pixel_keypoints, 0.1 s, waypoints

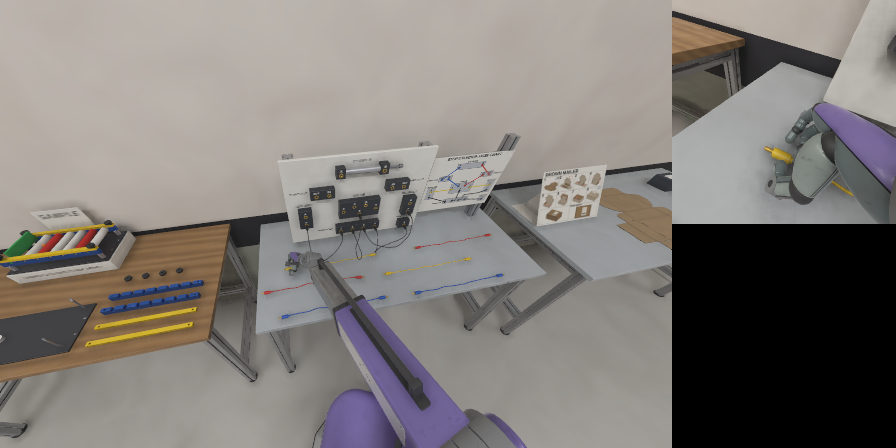R -226 215 1084, -44 72 53, -27 -67 69, 12, tips 17 26 104, 17 69 105, 6 36 87, -9 32 78, -18 32 70. Base. Camera 920, 0 -72 -70

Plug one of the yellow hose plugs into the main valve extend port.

R461543508453570512452565503t500499500i499501500m500500500r500499499l500500500 B500500500
